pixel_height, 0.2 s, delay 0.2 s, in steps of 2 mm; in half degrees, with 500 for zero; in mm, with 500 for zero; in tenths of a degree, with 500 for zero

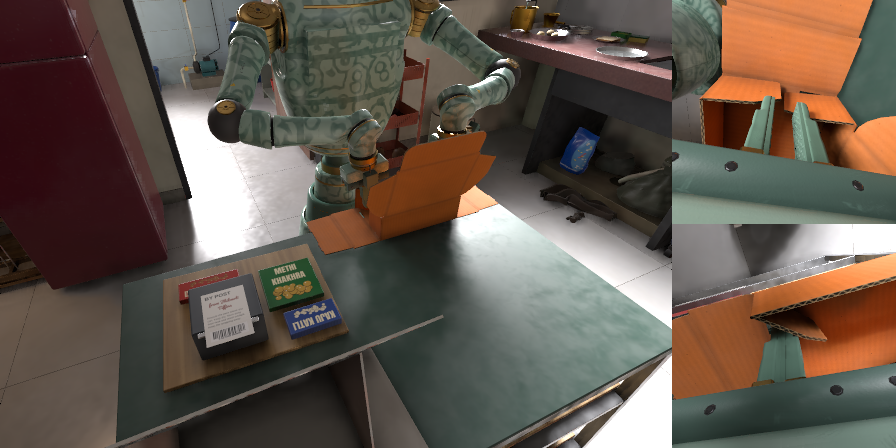R 71 549 803, 11 99 8, 92 -13 37, 0. L 277 522 849, 2 100 -2, 36 -2 -93, 20. Base. Camera 1412, -1 61 79, 100 2 0

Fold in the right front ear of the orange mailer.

R373194431500500499501 L442185439501500500501 B500500500
